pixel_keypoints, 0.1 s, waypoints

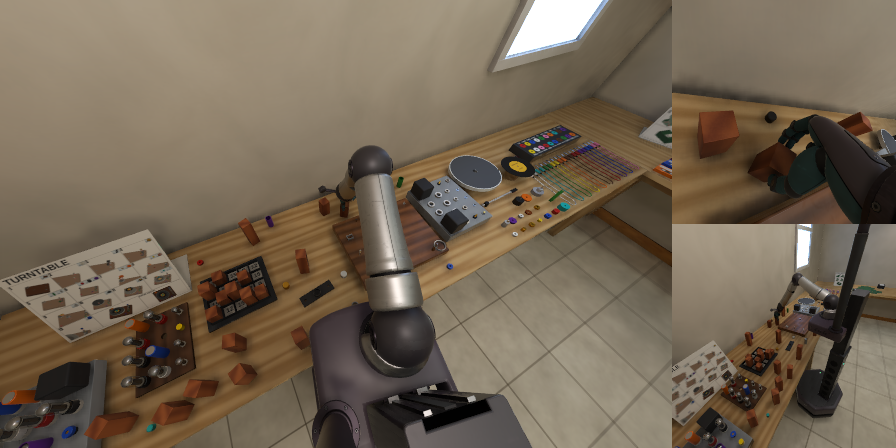R 43 -100 1103, 0 58 82, 20 -80 57, 48, tips 15 14 125, 23 77 125, 6 77 125, -10 40 66, -22 39 60. Base. Camera 925, 0 -58 -82

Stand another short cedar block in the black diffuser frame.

R509443503507475507509463499t500505500i500493500m500493500r500500499l500500500 B500500500
